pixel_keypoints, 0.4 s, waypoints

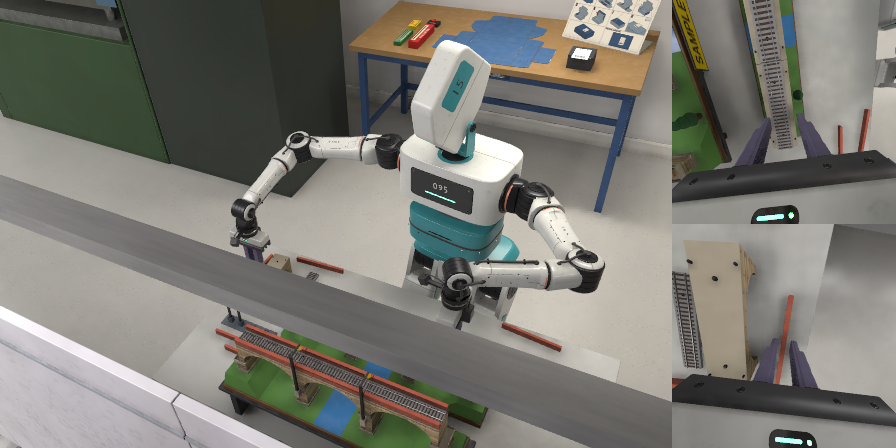R -271 152 2050, 8 76 65, -87 -26 41, 21. L 295 310 1532, 7 76 65, 48 -59 64, 48. Base. Camera 1444, -8 -76 -64

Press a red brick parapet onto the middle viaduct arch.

R415528501425569501416564501 L659621483658654484650683484 B500500500
